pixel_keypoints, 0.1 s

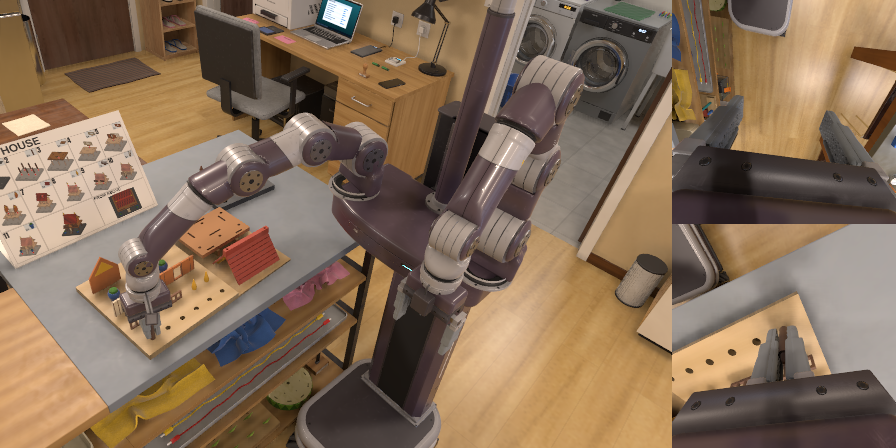R -422 241 1171, -11 77 62, -80 30 -51, 11. L 158 191 936, -12 77 63, 71 51 -49, 94. Base. Camera 1013, 11 -77 -63

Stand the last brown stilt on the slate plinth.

R309599498320651496311656500 L600585500610683500561626500 B500500500
